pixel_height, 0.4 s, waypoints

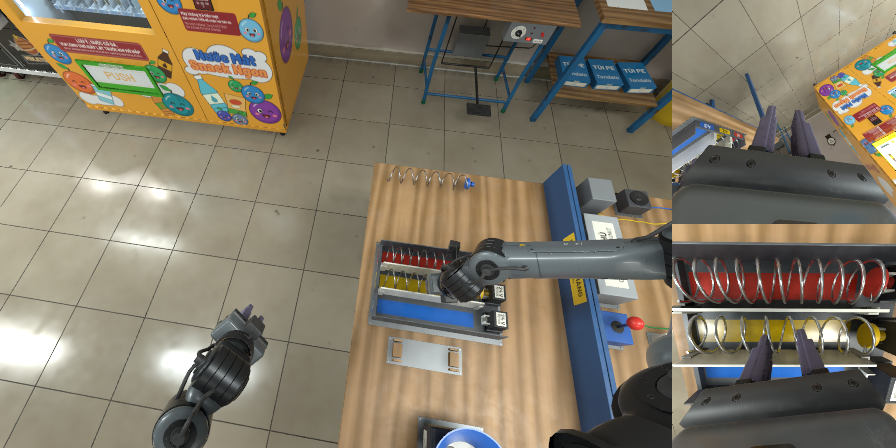R 278 866 243, 5 97 24, 100 -5 3, 36. L -184 719 130, -4 82 57, -63 -46 62, 24. Base. Camera 939, 0 90 44, 100 0 0

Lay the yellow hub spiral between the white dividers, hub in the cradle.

R436284069500500500512 L251316221
